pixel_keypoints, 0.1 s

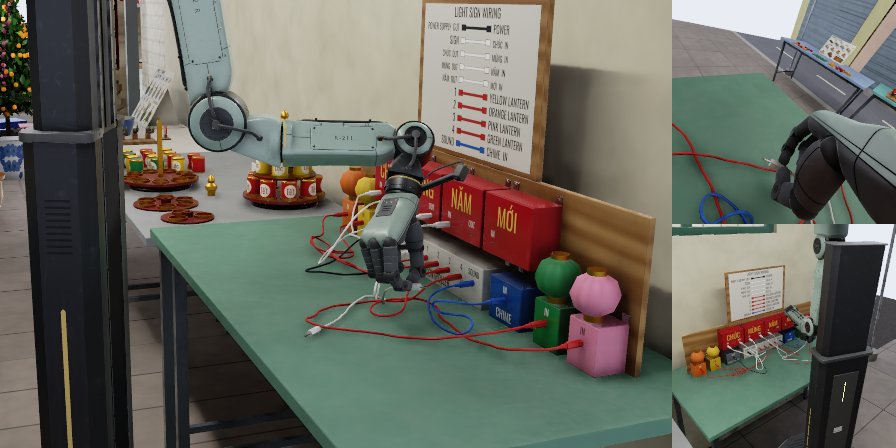R 118 112 1545, 20 97 13, -64 23 -73, 0, tips 22 40 129, 27 62 132, 8 53 81, -14 50 72. Base. Camera 546, 2 -97 -23

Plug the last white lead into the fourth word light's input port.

R559485499576584503571589502t501513494i500487491m500500498r500501498 B500500500
